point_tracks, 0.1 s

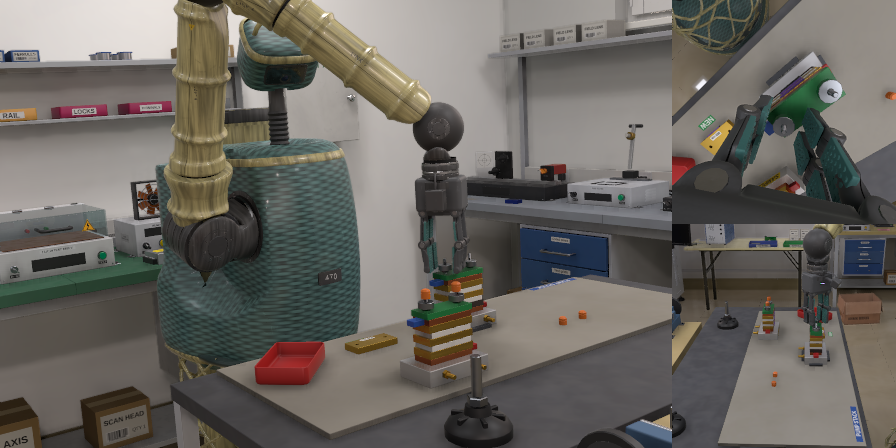R 190 64 1362, 7 99 15, 92 -1 -38, 37. Camera 410, -6 -99 -15
0: (440.4, 191.3, 1.344)
1: (427.9, 259.2, 1.373)
2: (460.0, 259.6, 1.351)

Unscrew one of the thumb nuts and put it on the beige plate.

0: (440.7, 191.1, 1.344)
1: (431.7, 257.7, 1.383)
2: (457.3, 260.8, 1.341)
